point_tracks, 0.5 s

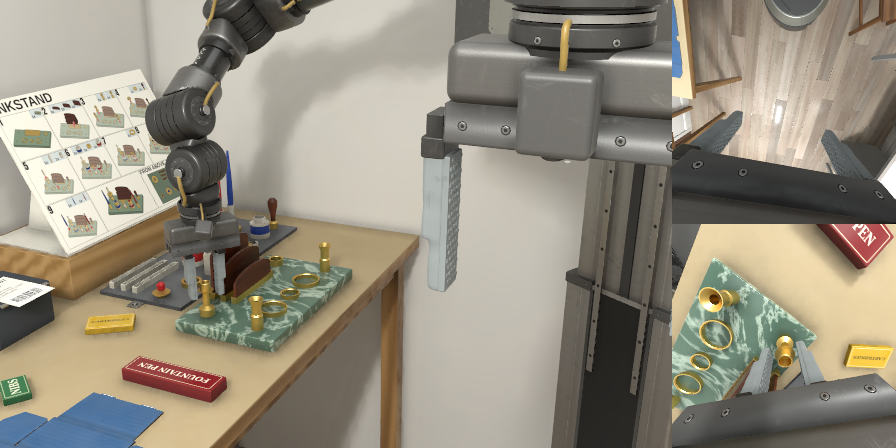R -212 106 1261, 1 94 34, -90 16 -41, 34. L 112 31 392, 1 94 34, 89 15 -43, 110. Base. Camera 1398, -1 -94 -34
0: (200.0, 218.7, 1.220)
1: (221.1, 284.6, 1.272)
2: (189.2, 291.0, 1.250)
10: (578.3, 43.2, 0.351)
11: (694.3, 308.1, 0.365)
12: (434.0, 261.9, 0.420)
base: (0.000, 0.000, 0.000)

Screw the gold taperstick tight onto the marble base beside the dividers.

0: (199.6, 219.3, 1.220)
1: (217.1, 287.1, 1.265)
2: (193.1, 289.7, 1.257)
10: (578.1, 43.2, 0.351)
11: (694.1, 308.1, 0.365)
12: (433.8, 261.9, 0.420)
